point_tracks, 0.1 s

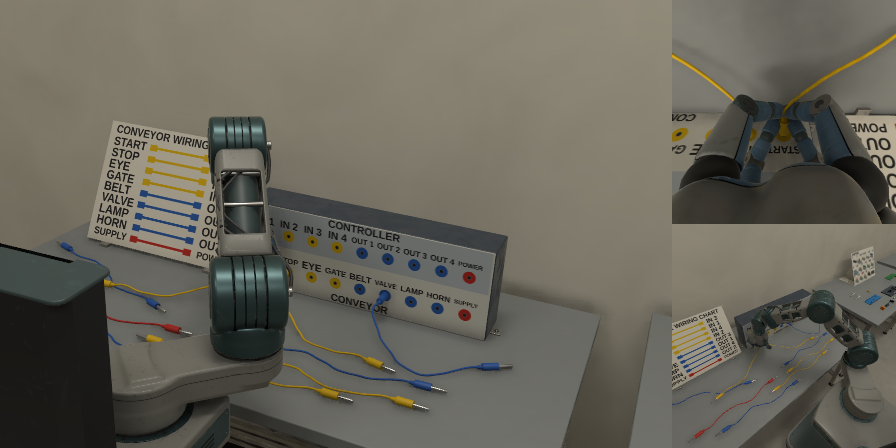R -180 107 1734, 8 79 61, -36 -55 76, 12, tips 0 -12 155, 11 0 155, 0 19 159, -19 0 158. Base. Camera 1625, 5 -92 -38
0: (245.3, 228.8, 1.661)
1: (255.3, 276.0, 1.722)
2: (251.3, 267.3, 1.747)
3: (0.000, -0.012, 0.155)
4: (0.011, 0.000, 0.155)
5: (0.000, 0.019, 0.159)
6: (-0.019, 0.000, 0.158)
base: (0.000, 0.000, 0.000)

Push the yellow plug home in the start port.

0: (247.0, 228.2, 1.668)
1: (256.3, 273.3, 1.734)
2: (253.7, 267.9, 1.749)
3: (0.000, -0.004, 0.151)
4: (-0.002, 0.000, 0.148)
5: (0.000, -0.004, 0.147)
6: (0.004, 0.000, 0.147)
